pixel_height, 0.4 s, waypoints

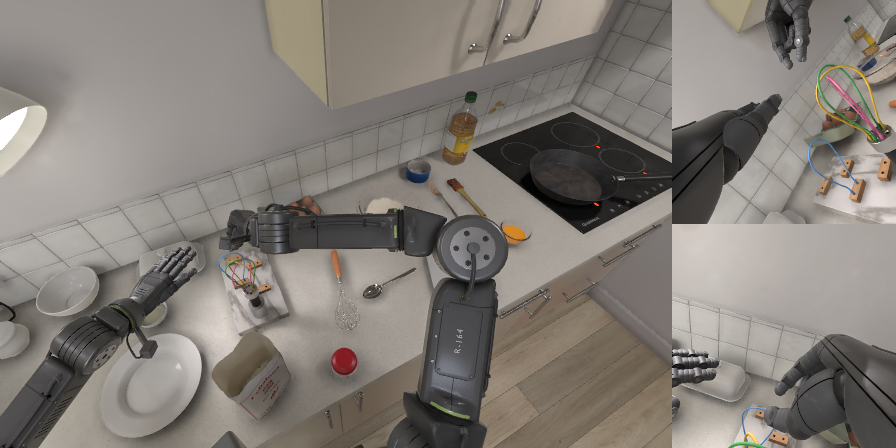R -243 538 429, -53 85 -2, -32 -18 93, 6, tips 12 26 104, 13 53 106, 5 37 62, -8 34 55, -18 33 50. L -354 613 356, 14 88 45, -26 47 -84, 25, tips 47 -87 62, 23 -121 81, 3 -129 86, -15 -122 82, -33 -101 75. Base. Camera 836, -3 75 66, 100 4 0

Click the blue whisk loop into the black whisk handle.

R216207307518504456501t500500500i499500500m500500500r500500500l500500499 L209272238500501500500t499499500i500500499m500500500r500501501l500499498
